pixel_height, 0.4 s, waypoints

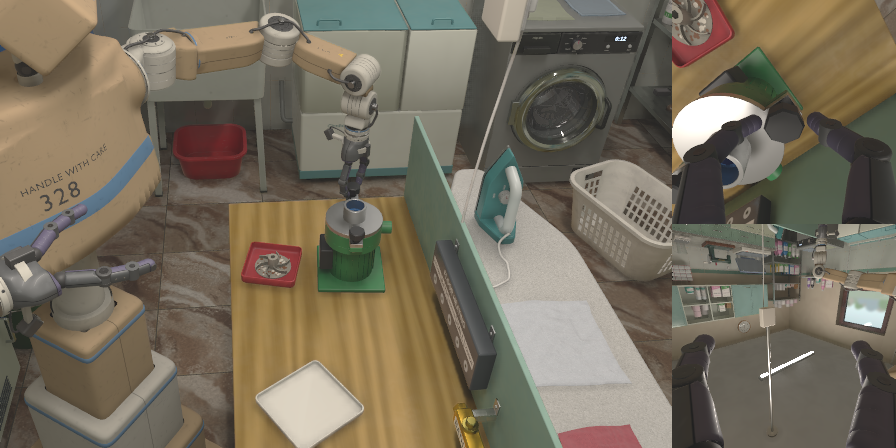R -267 607 699, 66 7 75, -75 -4 66, 126, tips 0 -74 146, 0 74 147. L 91 1023 1408, 0 100 0, 52 0 85, 42, tips 0 30 146, 0 -29 146. Base. Camera 1226, 3 63 78, 100 -5 0

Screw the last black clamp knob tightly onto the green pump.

R108237619500500500500 L352185203500395500501t500500500i500500500 B500500500
